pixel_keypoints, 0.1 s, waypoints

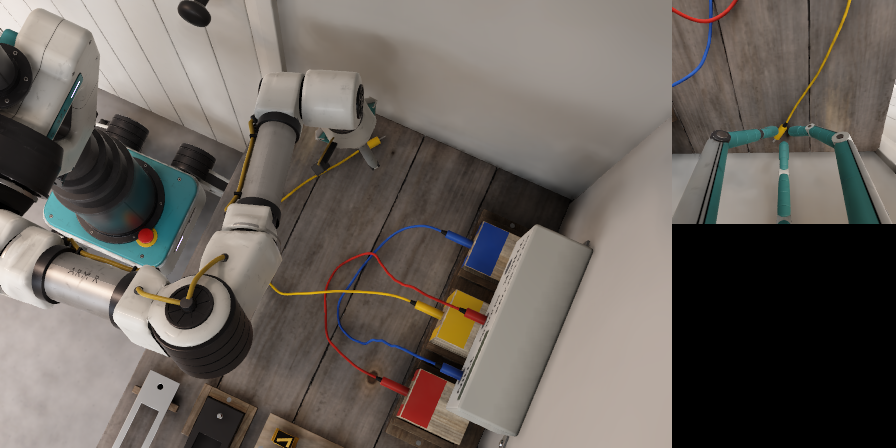R 40 -137 1507, 15 11 98, -51 -84 17, 18, tips 0 -17 200, 13 7 200, -13 7 200. Base. Camera 1508, 0 -20 -98

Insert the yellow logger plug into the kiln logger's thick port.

R517356505533397504519361505t500496500i506503500m496503500 B500500500
